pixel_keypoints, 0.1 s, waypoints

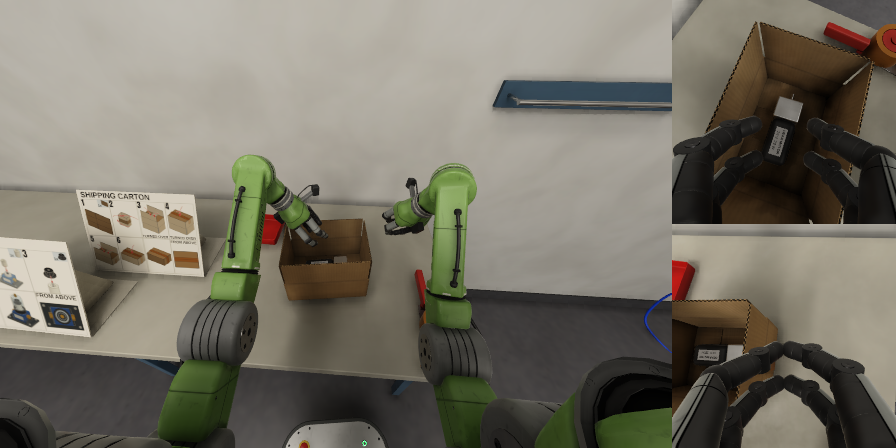R 170 7 667, -21 31 92, 98 1 22, 0, tips 18 -7 146, 18 6 146, -18 6 146, -18 -7 146. L -58 23 665, 47 52 71, 35 63 -69, 41, tips 18 28 146, 18 -29 147, -18 -28 147, -18 28 147. Base. Head -3 44. Camera 715, 0 -72 -70

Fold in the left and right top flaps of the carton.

R577480500552502499560502502t500502499i500497498m500497498r500504499 L440482478471517506462504486t500493500i500508500m500508500r500492500 B501500500 E499501
